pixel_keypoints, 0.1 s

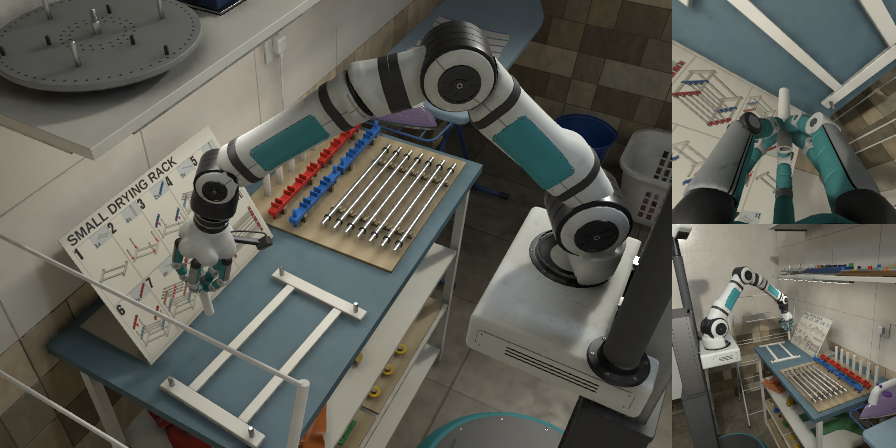R -249 104 1226, -25 71 65, -75 29 -60, 12, tips 0 -14 146, 14 -4 146, 9 11 146, -8 11 146, -13 -5 146. Base. Camera 1921, 0 -75 -67

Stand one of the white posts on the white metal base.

R357547475354613473345619478t500515490i477504485m484483485r514481485l522508485 B500500500
